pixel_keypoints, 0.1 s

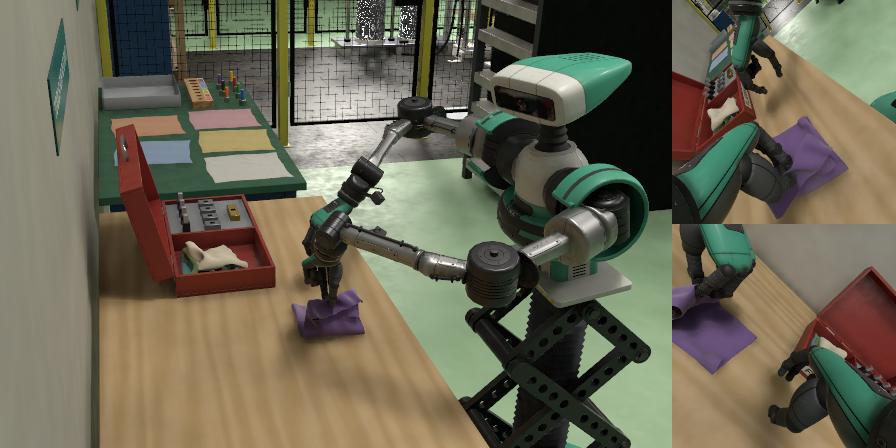R -21 73 1942, -3 91 41, -92 13 -36, 43, tips 15 18 124, 24 76 125, 6 76 125, -10 40 66, -21 39 59. L -14 164 1752, 1 95 31, 26 30 -92, 0, tips 15 -29 124, 23 -43 123, 6 -43 123, -10 -43 56, -22 -42 50. Base. Camera 951, 2 -91 -41

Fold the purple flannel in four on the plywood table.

R492475500t500500500i500500500m500500500r500500499l500500499 L489534517492612514489608514t504467487i495512494m498511492r500500500l500500500
